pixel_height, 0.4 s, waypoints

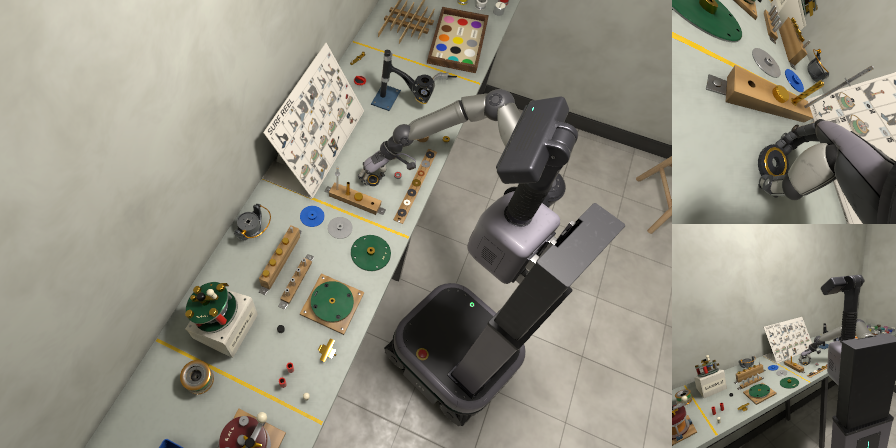R 125 1503 1034, 0 100 0, -94 0 -33, 38, tips 13 13 104, 20 63 105, 6 64 105, -8 34 51. Base. Camera 1515, 0 87 50, 100 0 0

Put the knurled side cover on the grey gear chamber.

R372176023501500500485t502521496i499489498m500490497r500501497
